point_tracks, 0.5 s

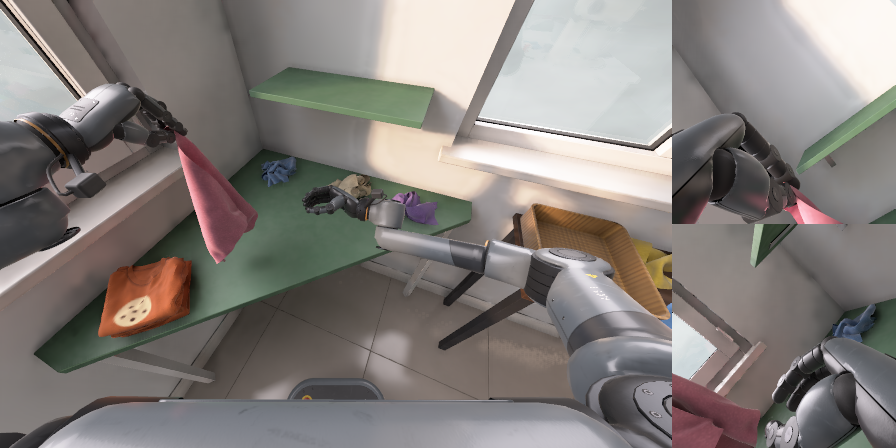R -73 -51 621, -93 32 -16, -35 -72 60, 19, tips 18 31 122, 25 65 123, 6 68 124, -15 69 121. L -287 -164 398, 21 -5 98, -22 97 10, 0, tips 16 -43 123, 24 -51 125, 6 -50 126, -13 -47 121. Base. Head 0 50. Camera 1406, 0 -64 -77
0: (348.7, 191.7, 0.640)
1: (310.7, 209.5, 0.609)
2: (306.8, 200.2, 0.632)
3: (0.018, 0.031, 0.122)
4: (0.025, 0.065, 0.123)
5: (0.006, 0.068, 0.124)
6: (-0.015, 0.069, 0.121)
10: (86.1, 97.4, 0.281)
11: (172.9, 136.6, 0.399)
12: (174.5, 125.2, 0.397)
13: (0.016, -0.043, 0.123)
14: (0.024, -0.051, 0.125)
15: (0.006, -0.050, 0.126)
16: (-0.013, -0.047, 0.121)
base: (0.000, 0.000, 0.000)
head: (0.001, 0.881)

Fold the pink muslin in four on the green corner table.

0: (344.7, 193.4, 0.638)
1: (306.8, 212.3, 0.604)
2: (302.2, 200.9, 0.633)
3: (0.016, 0.025, 0.124)
4: (0.025, 0.069, 0.125)
5: (0.006, 0.069, 0.124)
10: (80.9, 93.2, 0.282)
11: (172.6, 135.1, 0.398)
12: (175.2, 123.9, 0.396)
13: (0.021, -0.070, 0.109)
14: (0.023, -0.034, 0.117)
15: (0.006, -0.039, 0.120)
16: (-0.013, -0.048, 0.121)
